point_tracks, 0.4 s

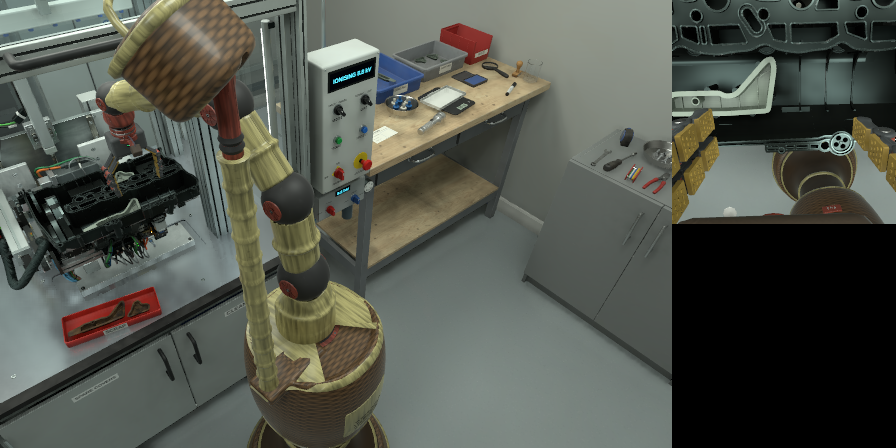R -574 -121 1409, -7 70 71, 76 -42 49, 117. Base. Camera 1973, 2 -74 -67
0: (127.9, 148.1, 1.324)
1: (114.5, 190.7, 1.376)
2: (159.9, 172.6, 1.443)
base: (0.000, 0.000, 0.000)

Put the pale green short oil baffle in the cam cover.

0: (146.3, 165.3, 1.244)
1: (126.9, 208.5, 1.298)
2: (179.4, 187.0, 1.371)
